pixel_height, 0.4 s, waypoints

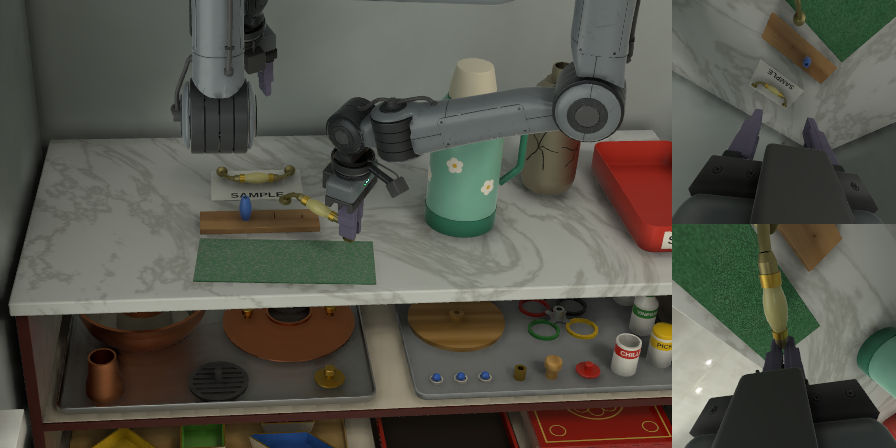R 55 971 1576, 1 99 17, 45 -15 88, 7. L -124 798 1719, 0 96 29, -87 15 -48, 60. Base. Camera 1043, 2 52 85, 100 -3 0

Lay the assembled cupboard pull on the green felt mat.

R350234061476483484493 L245091245 B500500500
